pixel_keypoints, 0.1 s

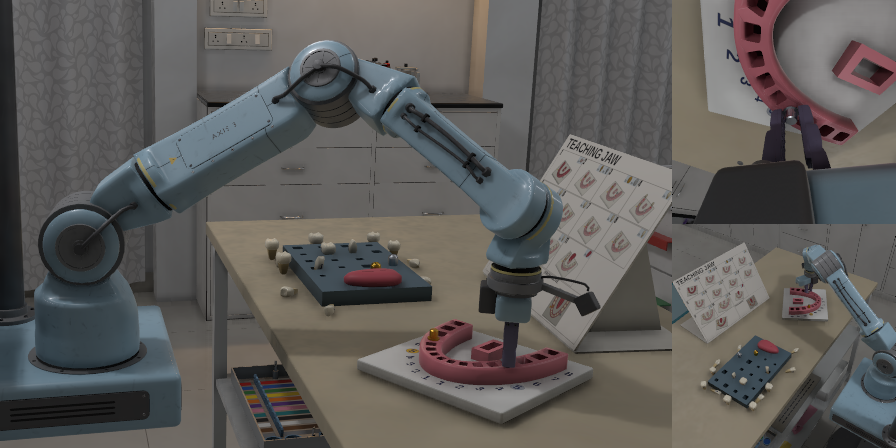R 223 170 1243, -3 97 23, 17 -22 96, 15. Base. Camera 494, 3 -97 -23

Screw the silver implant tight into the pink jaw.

R676566505666703512671696499 B500500500
